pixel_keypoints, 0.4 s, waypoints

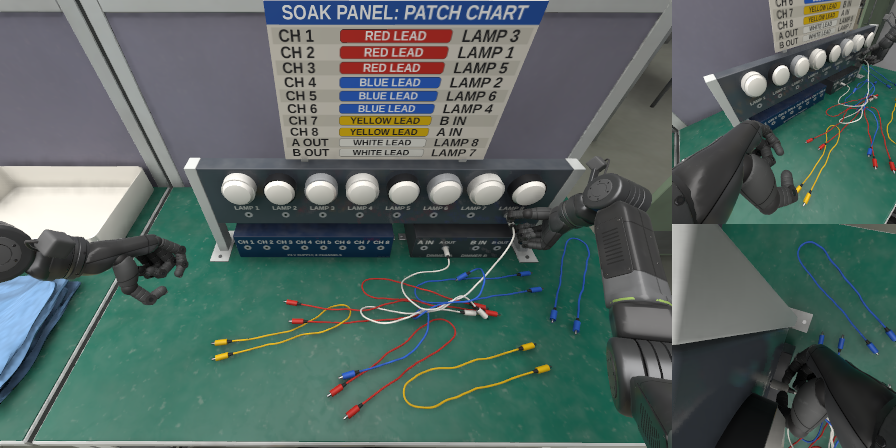R 410 0 746, -75 0 66, 55 56 62, 4, tips 17 32 107, 18 57 109, 7 44 74, -10 40 66, -21 39 60. L -274 105 527, 46 74 49, -32 65 -69, 13, tips 17 -27 106, 18 -66 108, 6 -43 75, -10 -40 66, -22 -39 60. Base. Head 0 47. Camera 1485, 0 -68 -73

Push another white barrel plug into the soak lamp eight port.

R729496499667492505668499499t503521488i504482487m500500496r500500496l501501496 L283514500331604496346578503t500500500i500500500m500500500r500500500l501500500
